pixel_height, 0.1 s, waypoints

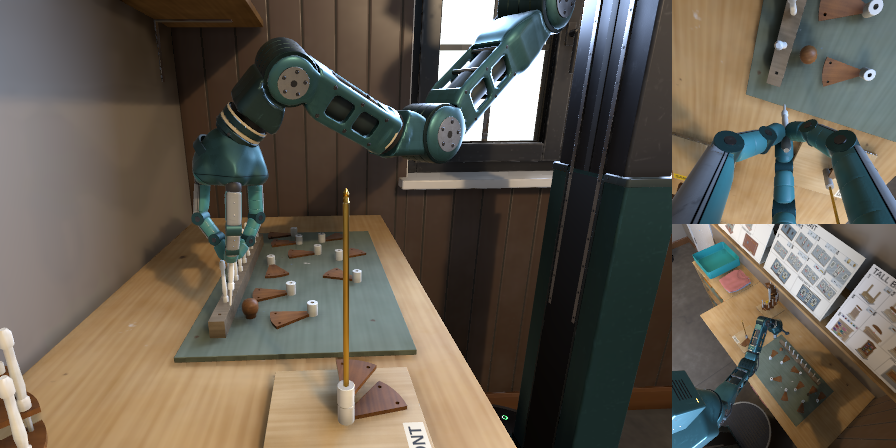R -146 183 498, -7 100 -5, 98 6 -18, 1, tips 0 -7 152, 9 5 152, -8 4 152. Base. Camera 337, 0 28 96, 100 1 0

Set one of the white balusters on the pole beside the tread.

R311255160488500506499t500508496i489493494m511493494 B500500500
